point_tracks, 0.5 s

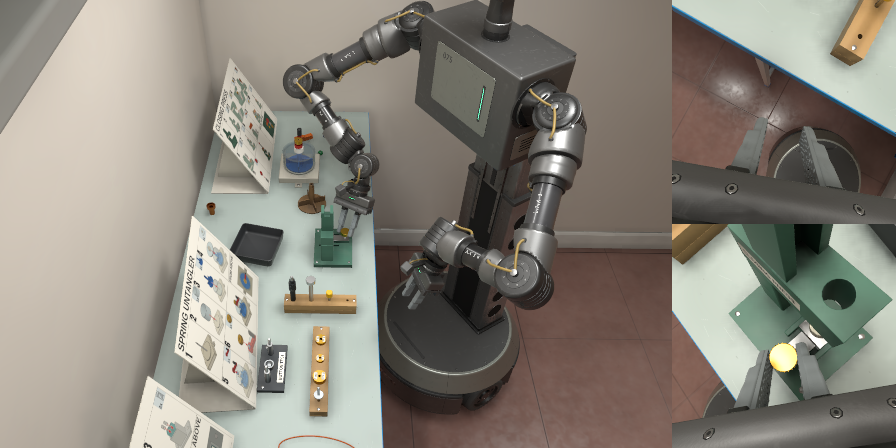R 29 20 1891, -27 92 28, -86 -36 36, 27. L 197 198 1657, -34 73 59, -27 -68 68, 36. Base. Camera 1404, 1 -71 -71
0: (355.6, 192.5, 1.858)
1: (351.3, 232.3, 1.883)
2: (338.0, 226.7, 1.900)
10: (428.7, 266.5, 1.586)
11: (405.7, 289.7, 1.676)
12: (412.9, 305.6, 1.638)
base: (0.000, 0.000, 0.000)

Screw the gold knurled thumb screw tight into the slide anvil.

0: (355.6, 194.3, 1.863)
1: (347.5, 232.4, 1.893)
2: (341.7, 230.0, 1.900)
10: (428.8, 266.5, 1.586)
11: (405.7, 289.7, 1.676)
12: (413.0, 305.6, 1.638)
